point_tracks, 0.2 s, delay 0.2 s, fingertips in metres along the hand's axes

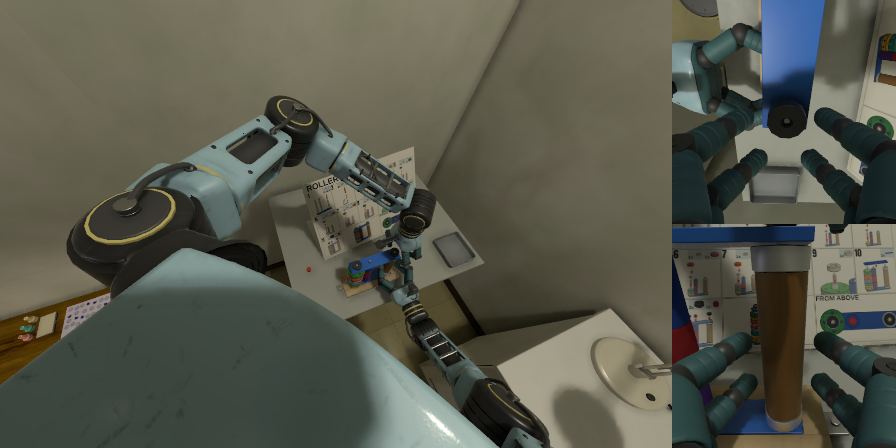R 179 141 753, -35 -77 54, 94 -29 18, 44, tips 19 -31 130, 19 30 131, -19 30 131, -19 -30 131. L 194 78 672, 8 50 86, -38 -79 49, 43, tips 19 30 130, 19 -30 131, -19 -21 131, -19 22 131. Base. Head 39 58. Camera 787, 0 -53 -85
0: (406.8, 298.8, 0.688)
1: (379.6, 268.0, 0.747)
2: (396.7, 261.7, 0.758)
3 thumb: (0.019, -0.031, 0.130)
4 index: (0.019, 0.030, 0.131)
5 middle: (-0.019, 0.030, 0.131)
6 ring: (-0.019, -0.030, 0.131)
10: (407.4, 230.3, 0.569)
11: (394.2, 240.3, 0.688)
12: (405.2, 258.1, 0.657)
13 thumb: (0.019, 0.030, 0.130)
14 index: (0.019, -0.030, 0.131)
15 middle: (-0.019, -0.021, 0.131)
16 ring: (-0.019, 0.022, 0.131)
base: (0.000, 0.000, 0.000)
head: (0.688, 1.012)

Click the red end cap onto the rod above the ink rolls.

0: (406.7, 298.8, 0.688)
1: (379.3, 268.1, 0.747)
2: (397.0, 261.6, 0.759)
3 thumb: (0.019, -0.031, 0.131)
4 index: (0.019, 0.031, 0.131)
5 middle: (-0.019, 0.031, 0.131)
6 ring: (-0.019, -0.031, 0.131)
10: (407.4, 230.3, 0.569)
11: (394.8, 241.2, 0.686)
12: (404.5, 257.1, 0.659)
13 thumb: (0.018, 0.027, 0.130)
14 index: (0.019, -0.026, 0.131)
15 middle: (-0.019, -0.026, 0.131)
16 ring: (-0.019, 0.025, 0.131)
head: (0.685, 1.012)
